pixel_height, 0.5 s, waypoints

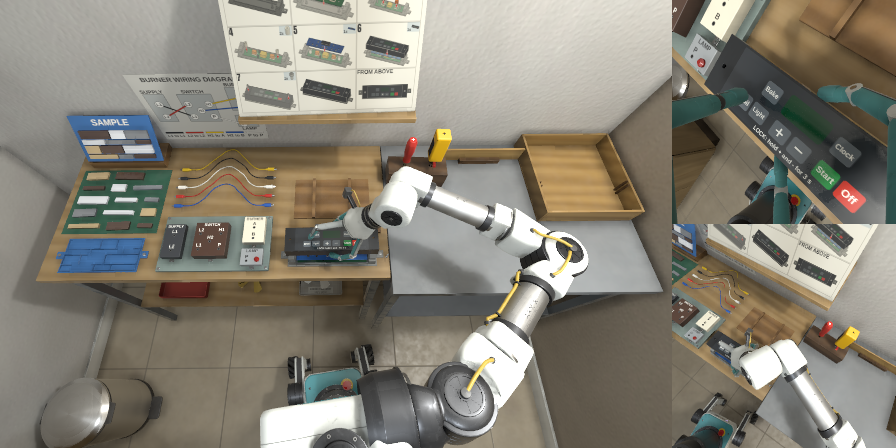R -32 863 372, -55 83 9, 83 54 10, 80, tips 0 -47 200, 41 21 200, -42 20 200. Camera 954, 0 90 44, 100 0 0

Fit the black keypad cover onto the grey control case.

R325245076497501498485t500500500i490498499m509499499
